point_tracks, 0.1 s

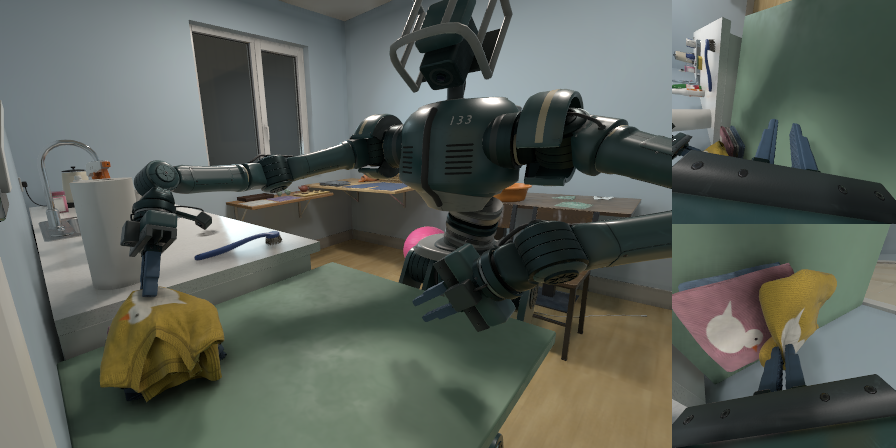R -308 109 537, 14 92 -37, 66 -37 -66, 6. L 149 137 537, -52 50 70, 50 83 -22, 18. Base. Camera 1182, -5 -97 -23
0: (152.8, 222.5, 0.581)
1: (145.5, 291.1, 0.545)
2: (150.0, 287.4, 0.528)
10: (486.5, 278.8, 0.453)
11: (431.9, 316.7, 0.533)
12: (418.8, 296.1, 0.541)
base: (0.000, 0.000, 0.000)

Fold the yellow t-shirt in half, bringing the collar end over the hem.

0: (152.1, 225.6, 0.589)
1: (144.7, 293.5, 0.554)
2: (149.3, 289.8, 0.536)
